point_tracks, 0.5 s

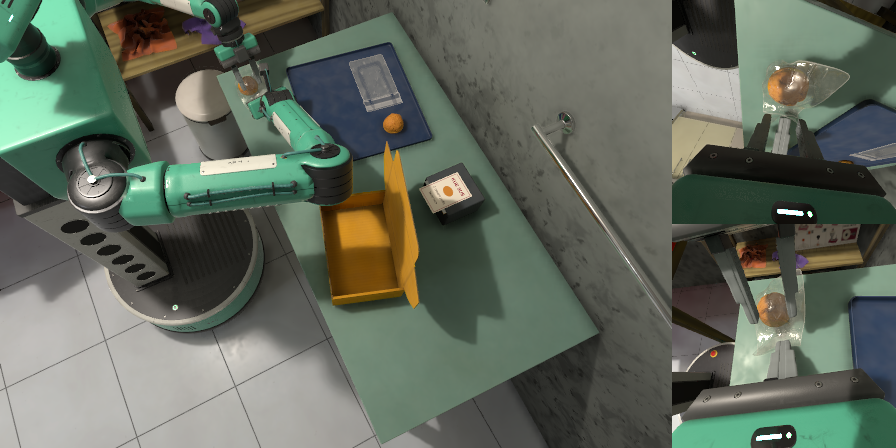R -216 -359 1380, -35 -30 89, 86 -48 18, 0. L -244 -406 1362, 26 71 66, 86 -48 18, 38. Base. Camera 1187, 0 -36 -93
0: (270.2, 102.3, 1.274)
1: (257.6, 100.9, 1.378)
2: (263.7, 97.9, 1.382)
10: (232.9, 41.1, 1.283)
11: (258.5, 77.0, 1.367)
12: (240.6, 85.6, 1.357)
base: (0.000, 0.000, 0.000)

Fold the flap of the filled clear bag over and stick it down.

0: (269.1, 102.3, 1.273)
1: (256.2, 99.7, 1.376)
2: (262.3, 96.7, 1.380)
10: (232.6, 41.1, 1.283)
11: (258.8, 76.8, 1.368)
12: (239.9, 85.9, 1.356)
